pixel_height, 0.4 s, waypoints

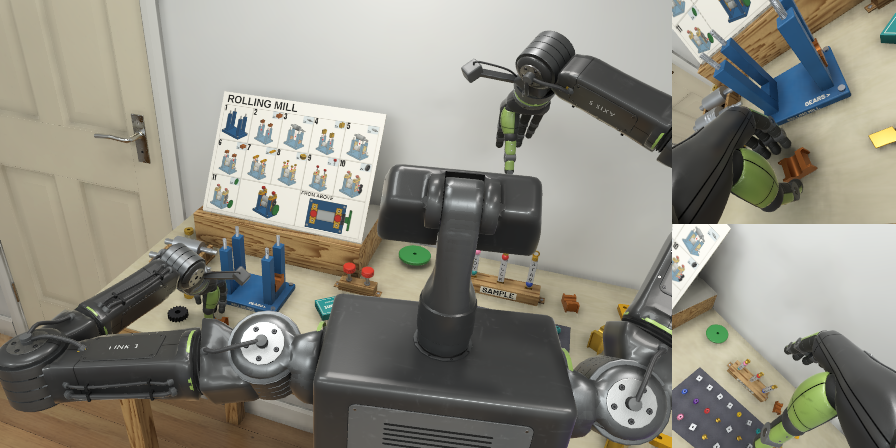R 310 421 966, 0 100 0, 15 0 99, 96, tips 15 -12 123, 21 106 124, 4 106 125, -13 107 122, -28 104 102. L -237 786 953, 0 100 0, -9 0 -100, 39, tips 15 -20 124, 21 -74 125, 4 -74 125, -12 -75 122, -28 -77 109. Base. Camera 821, 1 51 86, 100 -2 0

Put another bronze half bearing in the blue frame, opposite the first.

R505153400500500500500 L215321018500500500501t500500500i500500500m500500500r500500499l500500499
